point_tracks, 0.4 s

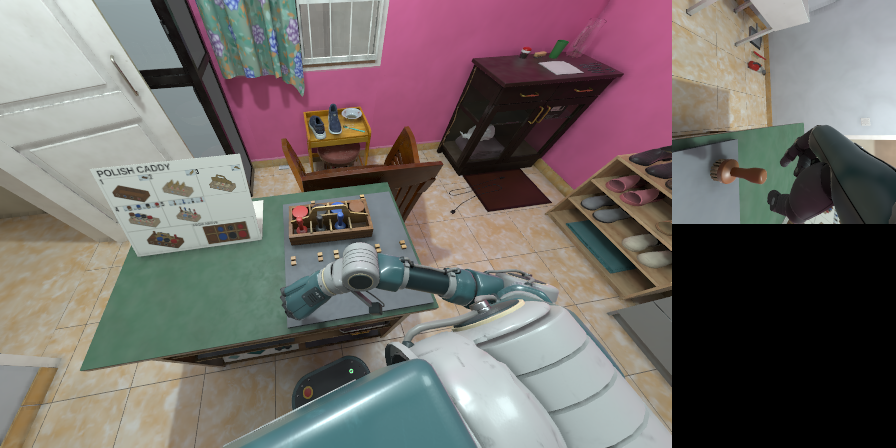R -99 184 562, -43 14 89, -67 61 -42, 20, tips 14 23 124, 15 71 126, 6 43 74, -10 40 66, -21 39 59. Base. Head -22 55. Camera 701, 0 -57 -82
0: (311.7, 305.4, 0.455)
1: (301.3, 290.6, 0.570)
2: (289.5, 302.3, 0.554)
3: (0.014, 0.023, 0.124)
4: (0.015, 0.071, 0.126)
5: (0.006, 0.043, 0.074)
6: (-0.010, 0.040, 0.066)
7: (-0.021, 0.039, 0.059)
base: (0.000, 0.000, 0.000)
head: (-0.385, 0.960)

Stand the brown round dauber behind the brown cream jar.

0: (313.1, 307.8, 0.480)
1: (303.3, 292.7, 0.596)
2: (291.2, 304.8, 0.578)
3: (0.015, 0.021, 0.124)
4: (0.015, 0.073, 0.126)
5: (0.006, 0.044, 0.074)
6: (-0.010, 0.041, 0.066)
7: (-0.021, 0.040, 0.059)
head: (-0.383, 0.960)
